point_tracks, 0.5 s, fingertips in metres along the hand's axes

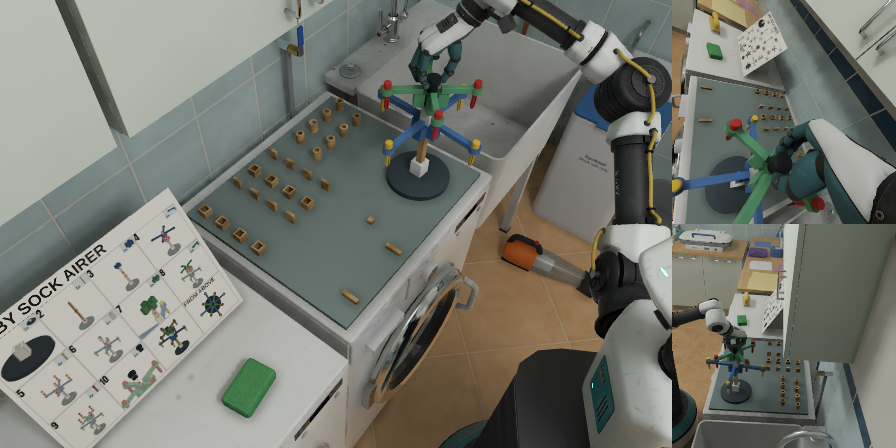R 207 -305 1173, 1 62 78, -98 16 -12, 26, tips 14 27 124, 25 67 126, 7 69 125, -10 40 61, -21 40 56. Base. Camera 1901, 0 -62 -79
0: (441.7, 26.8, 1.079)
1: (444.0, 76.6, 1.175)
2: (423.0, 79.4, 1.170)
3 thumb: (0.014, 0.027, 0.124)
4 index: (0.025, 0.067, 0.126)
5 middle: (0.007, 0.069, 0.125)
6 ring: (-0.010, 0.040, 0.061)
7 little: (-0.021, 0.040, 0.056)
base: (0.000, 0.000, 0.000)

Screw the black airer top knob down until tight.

0: (442.0, 27.1, 1.078)
1: (440.9, 79.2, 1.170)
2: (426.3, 76.9, 1.175)
3 thumb: (0.017, 0.042, 0.119)
4 index: (0.023, 0.057, 0.123)
5 middle: (0.006, 0.059, 0.122)
6 ring: (-0.010, 0.041, 0.058)
7 little: (-0.021, 0.041, 0.052)
